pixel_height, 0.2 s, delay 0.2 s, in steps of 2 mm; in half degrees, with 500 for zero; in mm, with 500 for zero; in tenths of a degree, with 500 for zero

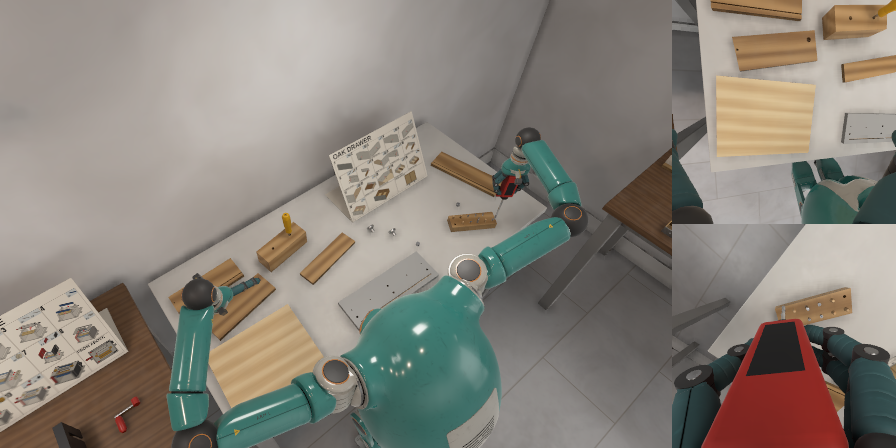R 589 1161 1013, 1 100 -2, -99 2 12, 35, tips 0 -27 145, 12 24 146, -12 26 146. L -314 1072 528, 1 94 35, 79 -22 57, 126, tips 0 102 126, 12 -102 129, -12 -102 129. Base. Camera 1403, -1 80 60, 100 2 0

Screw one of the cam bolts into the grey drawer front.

R506188122500500500485t500544475i500467485m500464484 L226304166t500500500i500500500m500500500 B443437501
